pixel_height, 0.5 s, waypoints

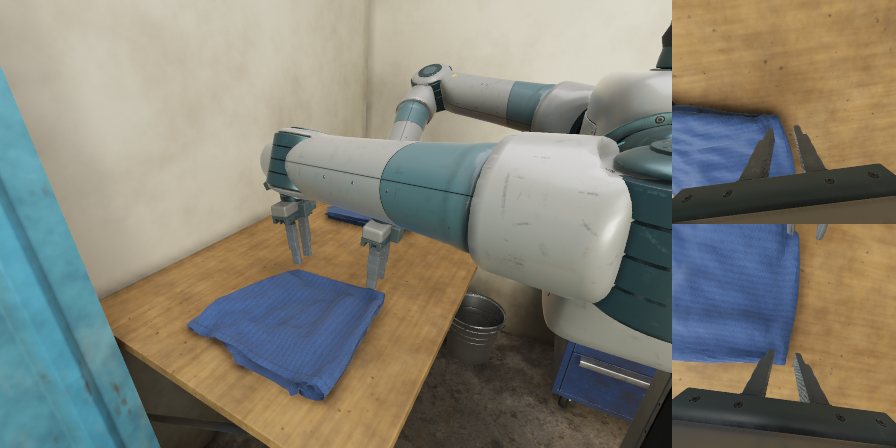R 94 470 728, -7 99 8, 50 -3 86, 36. L -95 470 841, 10 99 -3, 51 -3 86, 36. Base. Camera 538, 0 41 91, 100 1 0

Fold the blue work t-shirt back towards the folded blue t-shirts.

R357280125499501501500 L269251127499501501500 B500500500
